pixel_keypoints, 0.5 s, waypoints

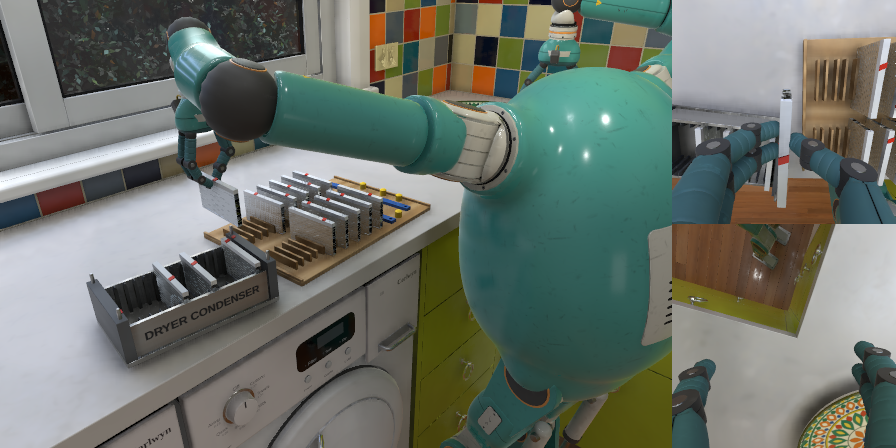R 527 -299 1289, 2 89 45, -90 -18 40, 126, tips 0 -75 146, 12 74 147, -12 74 147. L -228 -85 954, 3 89 45, 73 -33 60, 5, tips 0 12 145, 12 -10 146, -12 -10 147. Base. Camera 525, -3 -89 -45

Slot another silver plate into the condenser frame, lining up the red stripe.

R721240500745320500682312500 L323365354342473361330479363t500487494i500509496m500510495
